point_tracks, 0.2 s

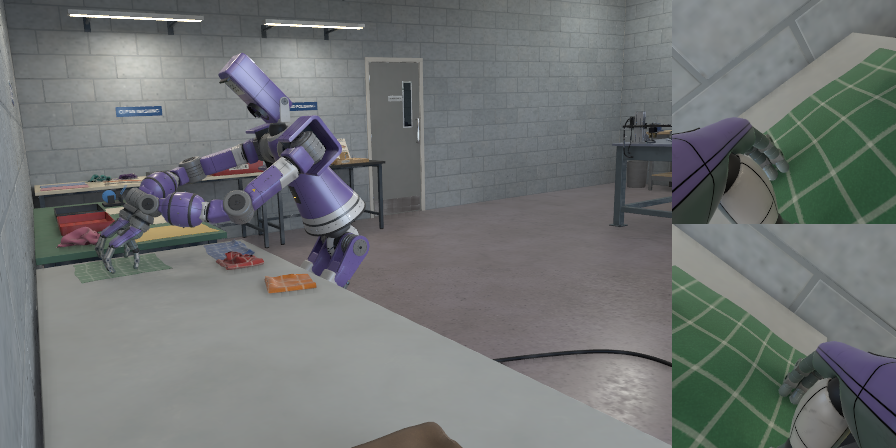R -804 115 1995, 4 98 18, -87 13 -47, 57, tips 15 11 124, 21 83 125, 4 83 125, -13 83 121. L -702 143 1816, 4 98 17, 87 -12 47, 57, tips 15 -11 124, 21 -83 125, 4 -82 125, -13 -83 122. Base. Camera 1257, -5 -98 -18
0: (110.1, 222.3, 1.973)
1: (125.1, 253.1, 2.013)
2: (102.7, 256.4, 1.977)
3: (0.015, 0.011, 0.124)
4: (0.021, 0.083, 0.125)
5: (0.004, 0.083, 0.125)
6: (-0.013, 0.083, 0.121)
10: (119.0, 230.5, 1.795)
11: (135.0, 264.3, 1.834)
12: (110.6, 267.9, 1.798)
13: (0.015, -0.011, 0.124)
14: (0.021, -0.083, 0.125)
15: (0.004, -0.082, 0.125)
16: (-0.013, -0.083, 0.122)
base: (0.000, 0.000, 0.000)

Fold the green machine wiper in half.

0: (110.2, 222.6, 1.973)
1: (125.3, 253.4, 2.013)
2: (102.7, 256.6, 1.977)
4: (0.021, 0.082, 0.125)
5: (0.004, 0.082, 0.126)
6: (-0.013, 0.082, 0.121)
10: (119.2, 230.9, 1.796)
11: (135.2, 264.7, 1.835)
12: (110.6, 268.3, 1.799)
14: (0.021, -0.082, 0.125)
15: (0.004, -0.083, 0.125)
